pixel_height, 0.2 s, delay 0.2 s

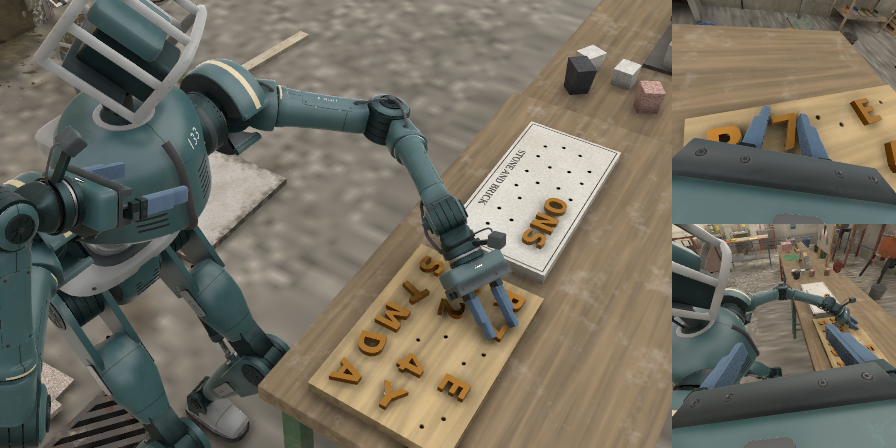R -247 646 756, 57 38 73, 82 -13 -56, 110. L 286 1004 806, 43 56 -71, -85 0 -52, 39. Base. Camera 1020, 0 69 72, 100 -1 0

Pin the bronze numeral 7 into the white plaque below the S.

R146182375 L500323022500500500461
